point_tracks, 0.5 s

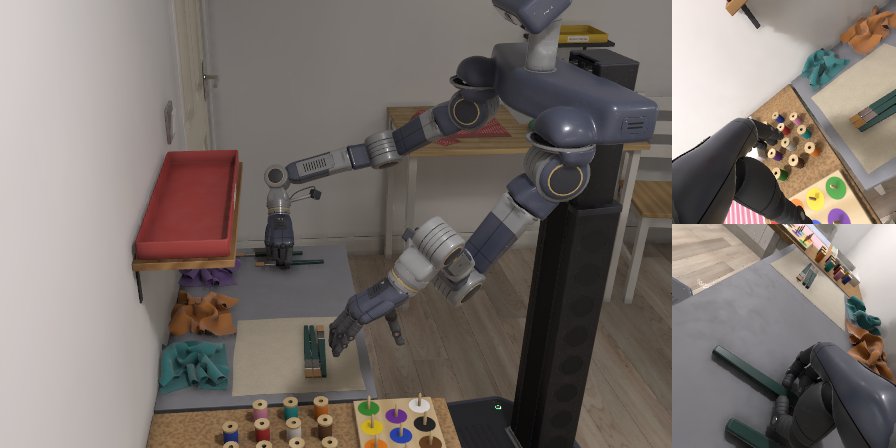R -133 112 1898, 0 89 45, 10 44 -89, 3, tips 18 33 106, 18 59 108, 7 44 65, -10 41 57, -22 41 52. L 58 214 1280, 0 90 45, 100 -4 8, 96, tips 15 12 123, 21 -106 124, 4 -106 125, -13 -107 122, -28 -104 102. Base. Camera 942, 0 -90 -44
0: (284.6, 224.7, 1.845)
1: (285.6, 262.3, 1.908)
2: (286.0, 266.5, 1.888)
3: (0.018, 0.033, 0.106)
4: (0.018, 0.059, 0.108)
5: (0.007, 0.044, 0.065)
6: (-0.010, 0.041, 0.057)
7: (-0.022, 0.041, 0.052)
10: (368.4, 283.9, 1.227)
11: (398.3, 338.6, 1.285)
12: (335.1, 342.0, 1.276)
13: (0.015, 0.012, 0.123)
14: (0.021, -0.106, 0.124)
15: (0.004, -0.106, 0.125)
16: (-0.013, -0.107, 0.122)
17: (-0.028, -0.104, 0.102)
base: (0.000, 0.000, 0.000)

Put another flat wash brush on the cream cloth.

0: (284.6, 216.6, 1.835)
1: (285.7, 254.9, 1.897)
2: (286.0, 258.5, 1.879)
3: (0.017, 0.036, 0.104)
4: (0.019, 0.054, 0.106)
6: (-0.010, 0.042, 0.057)
7: (-0.021, 0.040, 0.052)
10: (368.4, 284.0, 1.227)
11: (398.3, 338.7, 1.285)
12: (335.1, 342.0, 1.275)
